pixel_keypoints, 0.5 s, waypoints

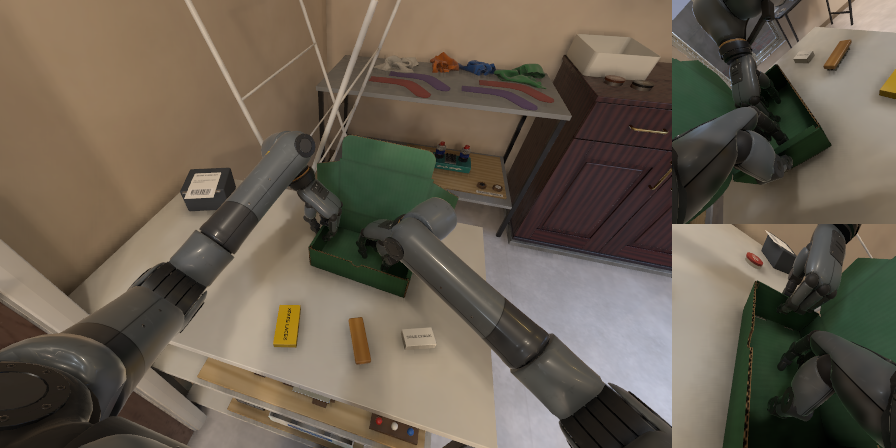R 93 83 721, 1 71 70, -61 -55 56, 26, tips 16 15 124, 26 71 124, 6 44 73, -13 40 65. L -36 22 734, -8 70 71, -94 -29 17, 0, tips 16 -41 121, 25 -59 123, 6 -45 69, -13 -40 61. Base. Head 17 45. Camera 1384, 0 -71 -70

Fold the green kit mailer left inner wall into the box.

R542505517545567512530546517t501502500i501505501m500500500r500500499 L478452513481510506488512502t505472486i498521490m500500496r500499497 B500500500
